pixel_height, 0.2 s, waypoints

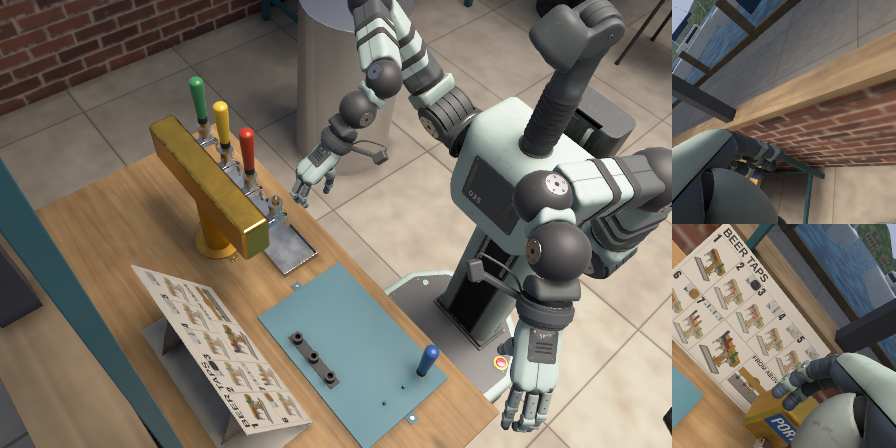R 16 881 698, -1 100 0, -81 0 -59, 43, tips 13 12 105, 20 67 105, 5 68 105, -8 34 55. L 271 695 246, -1 100 -1, 8 1 100, 81, tips 13 10 103, 18 -89 104, 3 -89 105, -11 -90 102. Base. Camera 1237, 5 81 58, 100 -7 0

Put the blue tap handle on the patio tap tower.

R331214333500487499500t500500500i499501500m500500500r500500500 L506384542500500500500 B500500500
